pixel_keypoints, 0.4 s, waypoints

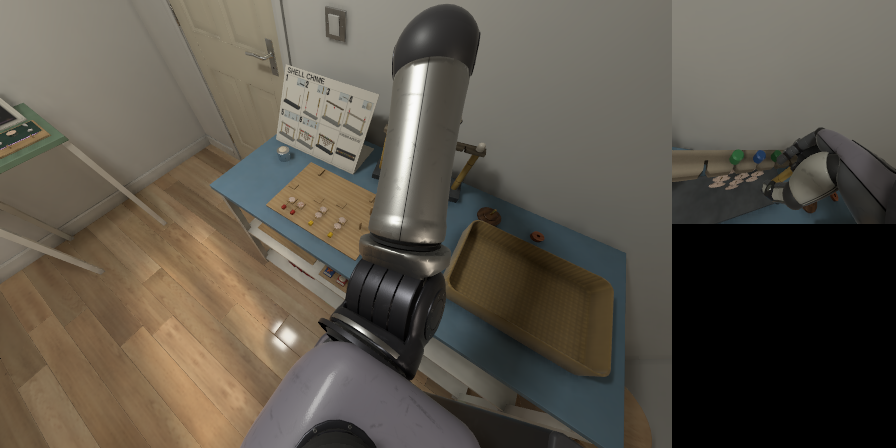R 310 -278 687, -3 32 95, 93 -34 15, 15, tips 13 20 104, 13 58 106, 5 37 62, -8 34 55. Base. Head -55 58. Camera 1490, 0 -53 -85

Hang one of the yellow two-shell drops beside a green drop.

R558333505540366516554368508t500499500i500500500m500500500r500500500 B500500500
